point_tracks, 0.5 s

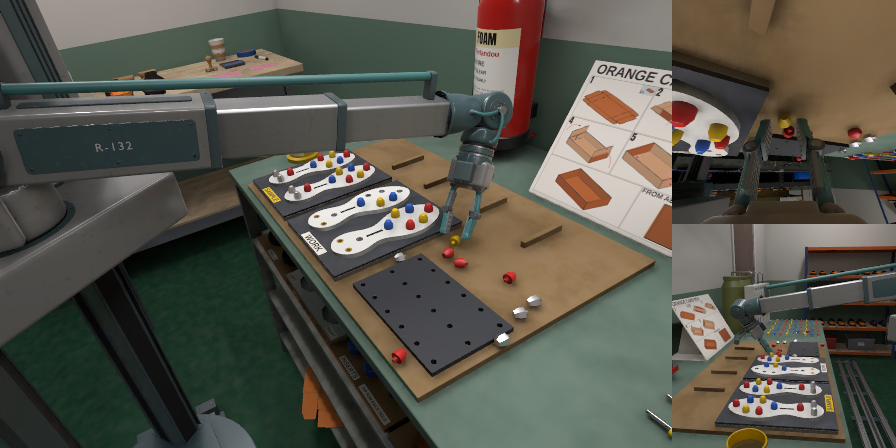R 236 9 824, -21 97 12, 80 24 -55, 32. Base. Camera 525, -12 -83 -54
0: (471.1, 167.2, 0.810)
1: (443.2, 224.6, 0.838)
2: (468.7, 231.2, 0.809)
base: (0.000, 0.000, 0.000)

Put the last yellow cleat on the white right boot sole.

0: (471.0, 173.8, 0.817)
1: (443.3, 230.4, 0.846)
2: (468.4, 237.2, 0.817)
